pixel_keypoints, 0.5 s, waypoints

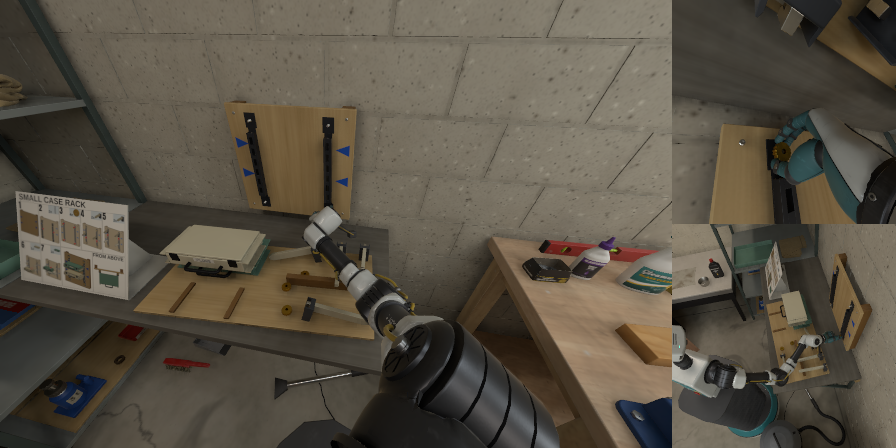R -33 -52 930, 17 -58 79, -51 64 58, 24, tips 16 26 124, 25 64 126, 7 67 125, -10 43 56, -22 42 51. Base. Head -51 36. Camera 632, 2 -80 -60

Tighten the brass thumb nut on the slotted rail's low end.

R483512475493476467487491483t499492500i499513499m499508500r500496506l500498505 B500500500 E500500
